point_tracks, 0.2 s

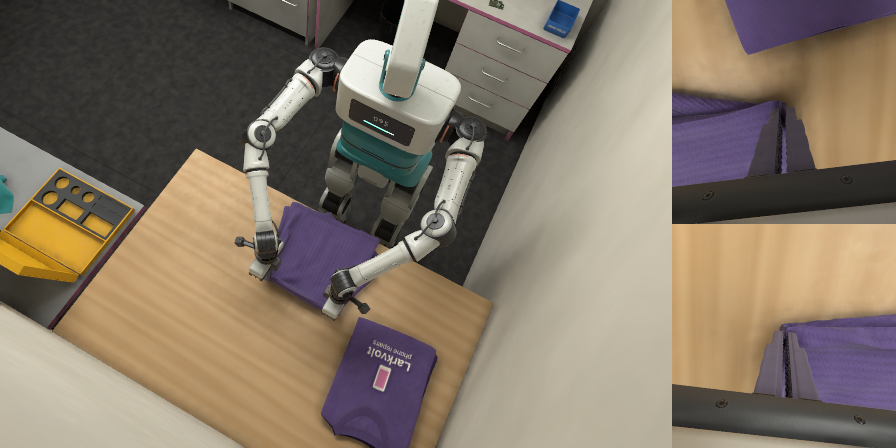R -226 168 1677, -10 45 88, 46 -76 45, 5. L -7 282 1644, -11 46 88, -47 76 -45, 6. Base. Camera 2456, 8 -41 -91
0: (265.6, 260.1, 1.571)
1: (264.2, 277.4, 1.671)
2: (268.2, 271.3, 1.682)
10: (337.0, 298.6, 1.538)
11: (330.9, 314.2, 1.638)
12: (334.7, 307.4, 1.650)
base: (0.000, 0.000, 0.000)

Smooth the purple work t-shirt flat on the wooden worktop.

0: (264.0, 264.5, 1.575)
1: (262.7, 281.2, 1.676)
2: (265.9, 276.2, 1.685)
10: (334.8, 303.0, 1.543)
11: (328.8, 318.6, 1.642)
12: (332.6, 311.7, 1.654)
